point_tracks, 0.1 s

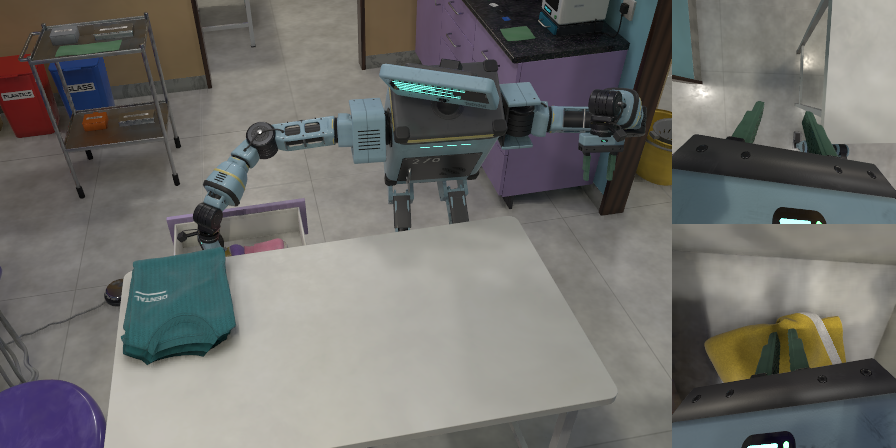R -417 140 2160, -8 79 61, -44 -57 69, 13. L 748 -137 1862, 3 94 33, -100 2 5, 55. Base. Camera 2172, -5 -76 -65
0: (208.0, 236.9, 2.087)
1: (210.8, 268.3, 2.148)
2: (207.7, 262.0, 2.171)
10: (601.0, 133.3, 1.823)
11: (583.5, 175.1, 1.864)
12: (610.1, 174.6, 1.860)
base: (0.000, 0.000, 0.000)

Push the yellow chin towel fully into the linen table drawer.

0: (208.1, 237.6, 2.088)
1: (210.9, 268.9, 2.149)
2: (207.8, 262.7, 2.172)
10: (601.0, 133.3, 1.822)
11: (583.4, 175.2, 1.864)
12: (610.1, 174.6, 1.860)
